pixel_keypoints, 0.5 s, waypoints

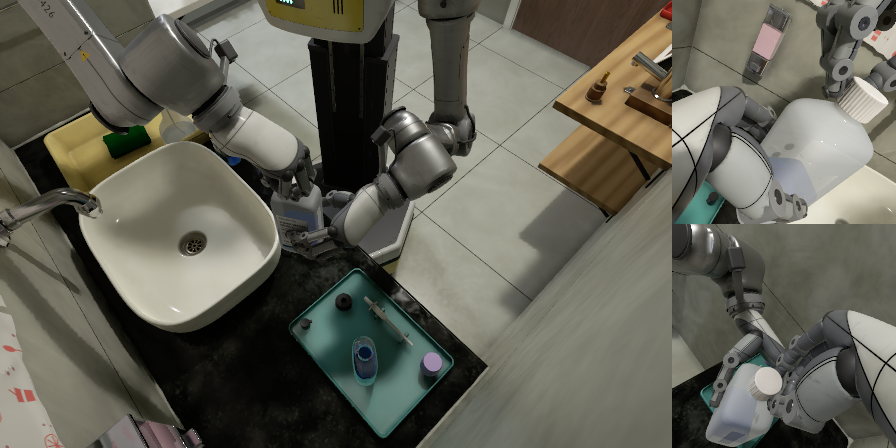R -73 -54 608, 5 52 85, 91 34 -25, 7, tips 17 38 133, 25 69 136, 6 54 130, -11 47 60. L -60 -2 697, -83 6 55, 27 -82 51, 51, tips 12 -13 134, 26 -79 136, 6 -81 135, -11 -82 131. Base. Camera 856, -4 -52 -85

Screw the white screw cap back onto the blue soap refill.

R438360503436435509469453496t497482500i500515499m501522504r501497507 L524490498470478493460517505t509458489i497518496m499510498r500503500 B500500500
